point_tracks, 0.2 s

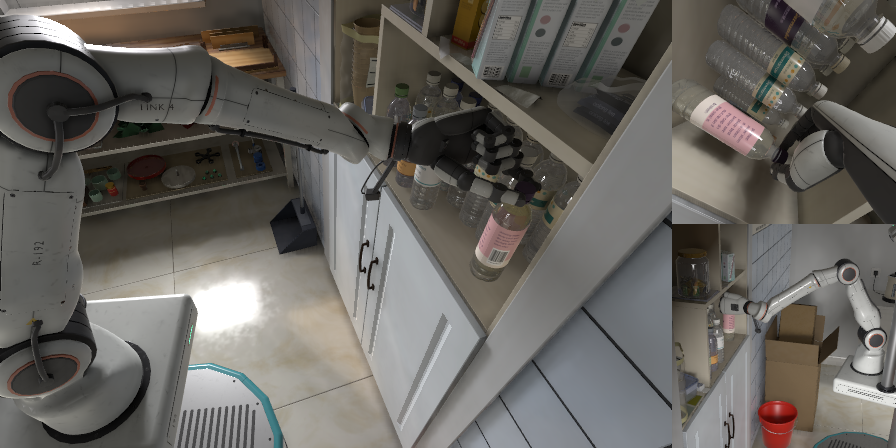R 295 -56 589, 67 58 -48, 75 -48 46, 11, tips 23 43 176, 22 87 178, 10 64 89, -14 60 79, -31 60 72. Base. Camera 613, 1 -69 -73
0: (458.5, 151.4, 0.646)
1: (515.6, 192.3, 0.582)
2: (525.7, 183.7, 0.596)
3: (0.023, 0.043, 0.176)
4: (0.022, 0.087, 0.178)
5: (0.010, 0.064, 0.089)
6: (-0.014, 0.060, 0.079)
7: (-0.031, 0.060, 0.072)
base: (0.000, 0.000, 0.000)

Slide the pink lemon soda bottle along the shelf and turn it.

0: (441.9, 145.6, 0.654)
1: (504.4, 179.0, 0.601)
2: (509.2, 173.1, 0.611)
3: (0.024, 0.067, 0.169)
4: (0.026, 0.064, 0.170)
6: (-0.015, 0.061, 0.079)
